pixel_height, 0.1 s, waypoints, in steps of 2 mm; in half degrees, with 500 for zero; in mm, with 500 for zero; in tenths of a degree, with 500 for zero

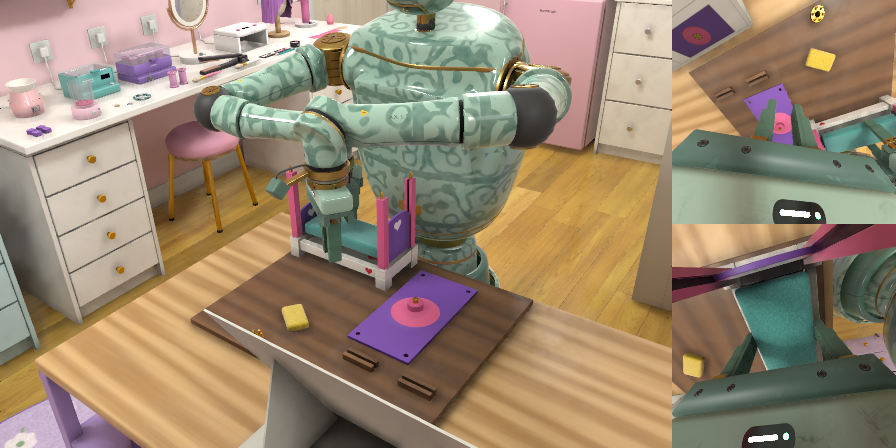R -24 654 1154, 0 100 0, 61 0 79, 77. L -33 541 875, 0 100 -1, -27 1 96, 22. Base. Camera 1501, -2 49 87, 100 5 0

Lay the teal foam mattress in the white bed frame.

R339225422499499500490 L331248480501500500500 B500500500
